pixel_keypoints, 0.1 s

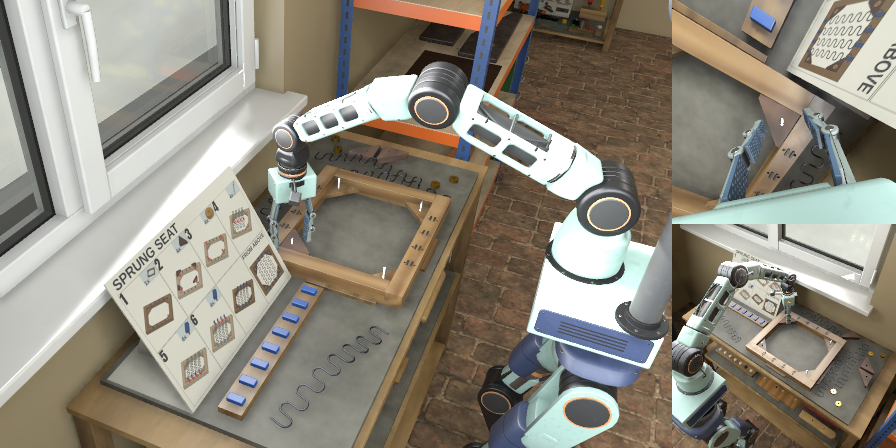R -105 29 1600, -5 79 61, -92 19 -33, 67. Base. Camera 1070, 5 -80 -60

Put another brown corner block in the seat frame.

R456448498 B500500500
